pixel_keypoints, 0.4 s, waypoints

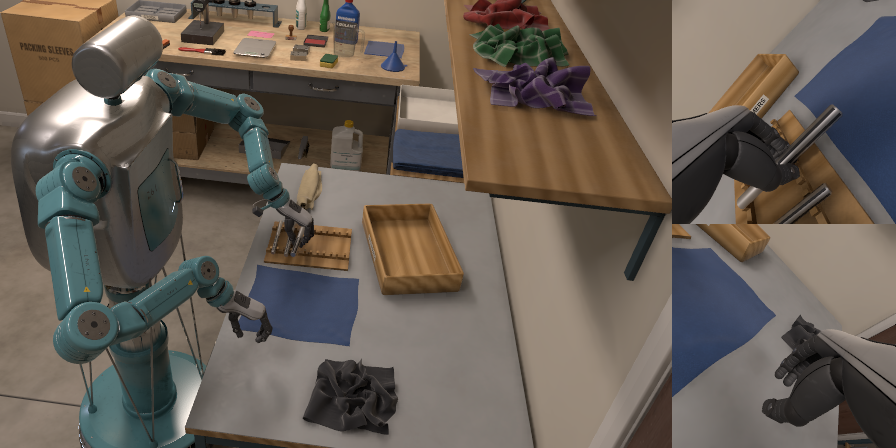R -206 262 1431, -6 80 60, 100 8 -1, 30, tips 15 24 125, 21 69 125, 4 70 126. L -111 53 1758, -6 80 59, -99 -10 3, 1, tips 15 -39 124, 21 -55 125, 4 -55 126. Base. Camera 1960, 6 -80 -59

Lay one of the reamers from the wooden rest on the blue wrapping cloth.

R412607500404660500423663500t500500500i500499500m500500500 L457493473453544474458544474t500499500i499500500m500501499 B500500500
